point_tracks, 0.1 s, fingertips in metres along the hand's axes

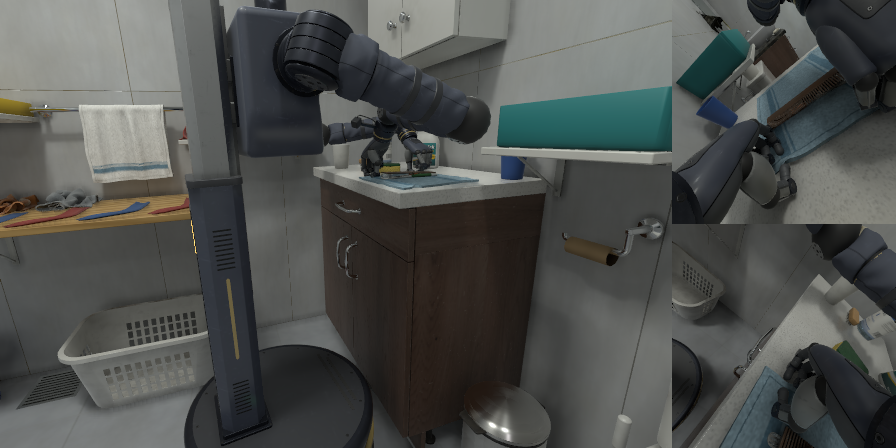R 116 -145 1080, 7 98 17, -38 -13 92, 4, tips 18 33 104, 19 61 106, 7 44 71, -10 40 63, -21 40 56. L 277 -166 1142, 7 98 17, -38 -13 92, 5, tips 18 -32 104, 18 -61 105, 7 -43 71, -10 -40 63, -21 -39 56. Base. Camera 1000, -3 -97 -26
0: (368.7, 140.9, 1.060)
1: (372.3, 178.6, 1.069)
2: (368.8, 178.5, 1.091)
3 thumb: (0.018, 0.033, 0.104)
4 index: (0.019, 0.061, 0.106)
5 middle: (0.007, 0.044, 0.071)
6 ring: (-0.010, 0.040, 0.063)
7 little: (-0.021, 0.040, 0.056)
10: (414.1, 139.3, 1.122)
11: (413.0, 175.0, 1.154)
12: (417.3, 174.9, 1.131)
13 thumb: (0.018, -0.032, 0.104)
14 index: (0.018, -0.061, 0.105)
15 middle: (0.007, -0.043, 0.071)
16 ring: (-0.010, -0.040, 0.063)
17 little: (-0.021, -0.039, 0.056)
base: (0.000, 0.000, 0.000)

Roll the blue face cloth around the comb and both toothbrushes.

0: (368.7, 141.0, 1.059)
1: (372.0, 178.7, 1.069)
2: (369.1, 178.7, 1.088)
3 thumb: (0.018, 0.038, 0.103)
4 index: (0.018, 0.057, 0.105)
5 middle: (0.007, 0.044, 0.068)
6 ring: (-0.010, 0.040, 0.060)
7 little: (-0.021, 0.040, 0.054)
10: (414.4, 139.5, 1.121)
11: (413.6, 175.2, 1.150)
12: (417.1, 175.2, 1.131)
13 thumb: (0.018, -0.036, 0.104)
14 index: (0.019, -0.058, 0.104)
15 middle: (0.007, -0.043, 0.068)
16 ring: (-0.010, -0.040, 0.060)
17 little: (-0.021, -0.040, 0.054)
